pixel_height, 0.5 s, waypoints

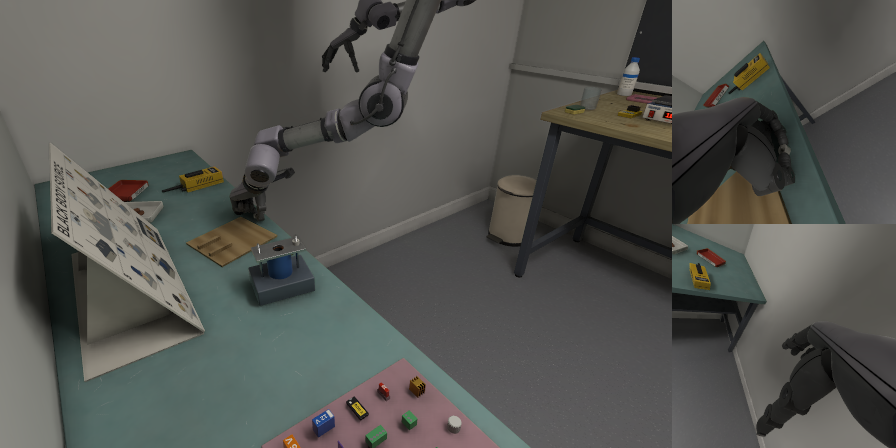R 12 270 1564, 0 100 0, -97 0 26, 96, tips 15 -12 123, 26 105 124, 5 106 125, -16 106 122, -40 102 103. L -239 565 998, 0 100 0, 64 0 -76, 3, tips 16 -32 107, 22 -57 109, 5 -44 72, -11 -40 64, -27 -38 57. Base. Camera 564, -1 51 86, 100 2 0

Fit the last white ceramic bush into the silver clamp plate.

L254213033500490500497t501494499i500505499m500500494r500499494l500499496 B500500500
